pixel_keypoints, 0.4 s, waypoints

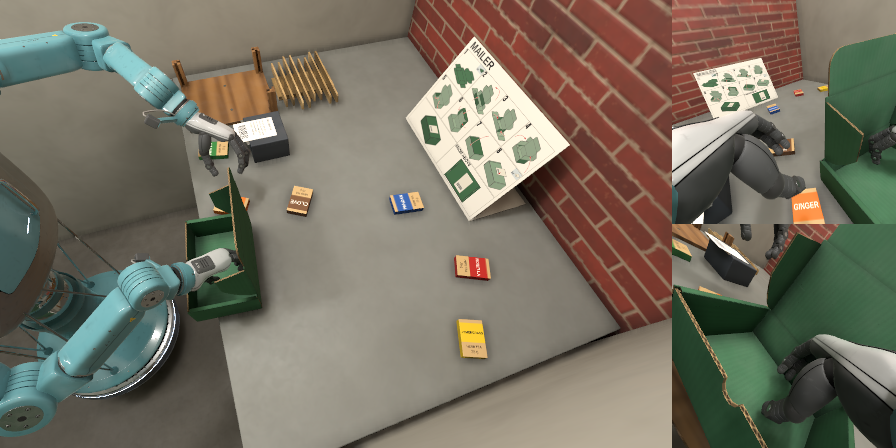R -260 114 845, 8 36 93, 81 -57 16, 45, tips 16 15 125, 21 75 126, 4 75 125. L -263 -133 851, 10 86 49, -99 14 -4, 46, tips 15 -16 124, 21 -77 125, 4 -78 126. Base. Camera 1617, 5 -50 -87

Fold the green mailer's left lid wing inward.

R365540511387569514405554495t499507500i500494500m500494500 L372329498370401521402397519t500507500i500494500m500493500 B500500500
